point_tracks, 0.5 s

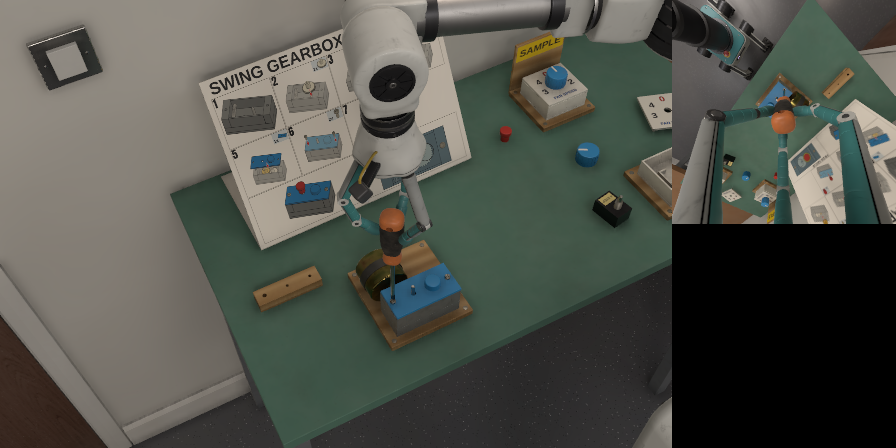R 75 4 1010, 9 59 81, -58 -63 52, 25, tips 0 -22 198, 17 11 198, -13 5 198. Base. Camera 1055, -7 -61 -79
0: (389.1, 167.3, 0.913)
1: (402.4, 236.7, 0.998)
2: (381.6, 215.3, 1.022)
3: (0.000, -0.022, 0.198)
4: (0.017, 0.011, 0.198)
5: (-0.013, 0.005, 0.198)
base: (0.000, 0.000, 0.000)

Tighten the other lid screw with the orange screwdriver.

0: (388.4, 169.0, 0.915)
1: (398.5, 234.1, 1.004)
2: (384.2, 220.4, 1.019)
3: (0.000, 0.006, 0.188)
4: (-0.012, -0.015, 0.182)
5: (0.009, -0.010, 0.188)
